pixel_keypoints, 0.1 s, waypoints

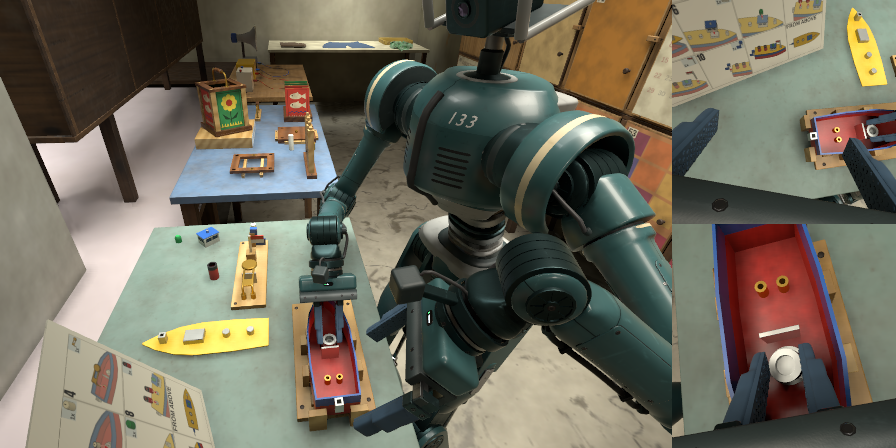R -13 223 737, 4 100 -2, -99 4 -12, 27. L 43 169 423, -63 59 51, 18 -53 83, 110. Base. Camera 1441, 2 -84 -54

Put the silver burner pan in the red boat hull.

R490578504497668501487669506 L619648500 B501500500
